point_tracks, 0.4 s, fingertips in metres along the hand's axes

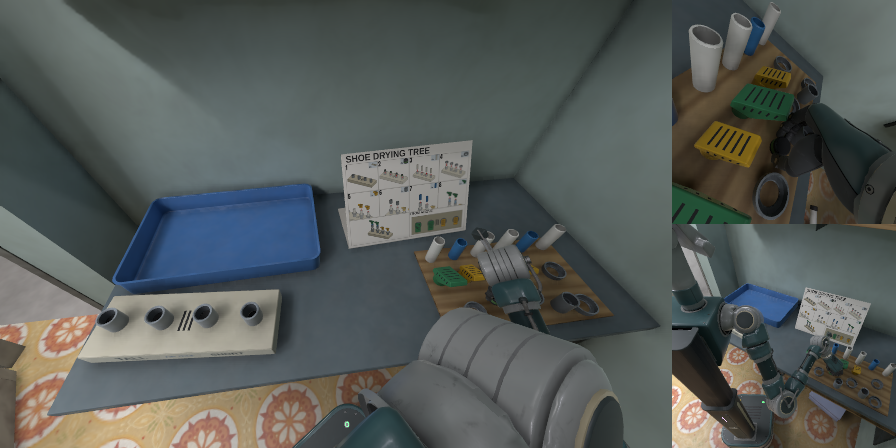R 430 192 642, -1 66 75, 99 -8 8, 25, tips 16 26 124, 24 65 125, 7 67 125, -9 40 61, -21 39 55. Base. Head -37 48. Camera 1475, 0 -67 -75
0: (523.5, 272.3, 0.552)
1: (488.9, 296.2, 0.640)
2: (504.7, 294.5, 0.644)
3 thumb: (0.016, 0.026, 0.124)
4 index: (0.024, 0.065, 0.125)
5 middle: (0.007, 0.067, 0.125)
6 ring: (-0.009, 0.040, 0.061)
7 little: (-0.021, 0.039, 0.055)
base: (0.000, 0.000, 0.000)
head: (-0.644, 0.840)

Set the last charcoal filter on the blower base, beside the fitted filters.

0: (544.6, 252.7, 0.497)
1: (506.4, 281.9, 0.585)
2: (517.5, 280.0, 0.588)
3 thumb: (0.017, 0.038, 0.122)
4 index: (0.023, 0.061, 0.124)
5 middle: (0.007, 0.061, 0.123)
6 ring: (-0.010, 0.041, 0.057)
7 little: (-0.021, 0.041, 0.052)
